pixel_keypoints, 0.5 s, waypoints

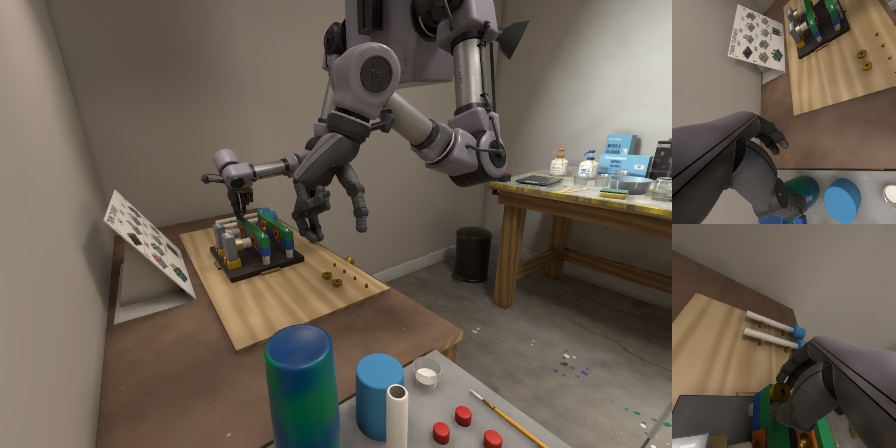R -352 -38 1176, 5 95 32, -5 -32 95, 26, tips 14 26 124, 22 68 126, 5 66 125, -12 43 56, -28 40 51. L 2 8 498, 21 98 -3, 85 -20 -48, 65, tips 15 -7 125, 24 -86 125, 5 -87 125, -11 -40 66, -27 -37 60. Base. Camera 466, -5 -95 -32

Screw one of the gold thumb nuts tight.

R399435501410484508399482493t501497500i500504500m500504500r500497506l501498505 L484393500526498498477514502t500500500i500500500m500499500r500500499l500500500 B500500500
